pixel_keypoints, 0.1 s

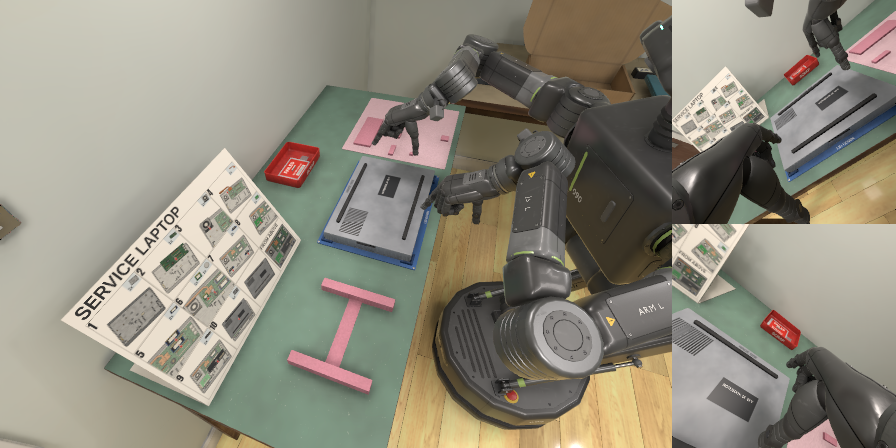R 160 -211 912, -2 64 76, -93 -29 21, 69, tips 16 -10 123, 15 104 124, 6 43 74, -10 40 66, -21 39 59. L 254 -26 749, -3 64 77, 94 28 -20, 70, tips 16 10 124, 15 -105 124, 6 -43 74, -10 -40 66, -21 -39 59. Base. Camera 697, -3 -65 -76

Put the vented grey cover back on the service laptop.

R564324502574390500540378503t500498499i500502500m500500500r500500500l500500500 L629420501635491499590473502t500502499i500499500m500500500r500500499l500500500 B500500500
